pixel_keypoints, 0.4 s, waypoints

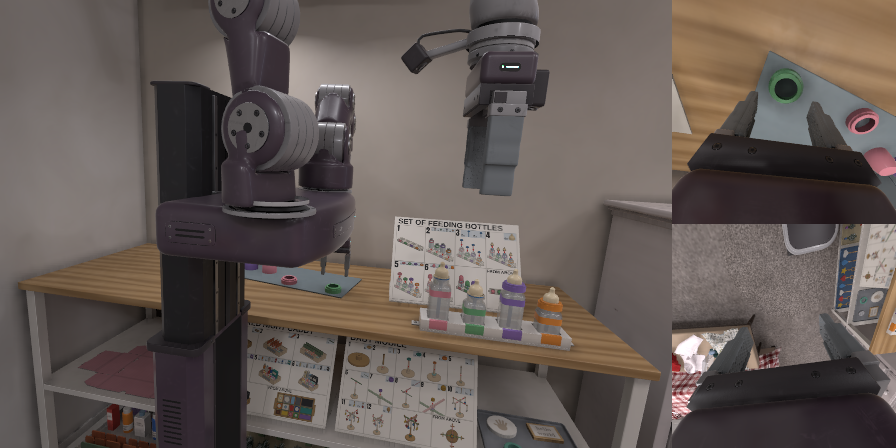R 165 -48 403, -5 98 17, 18 -16 97, 94. L -4 164 1258, -5 98 18, -99 -7 12, 70. Base. Camera 455, 5 -98 -17

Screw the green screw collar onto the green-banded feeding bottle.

R660264500 L499543503484591503510595503 B500500500
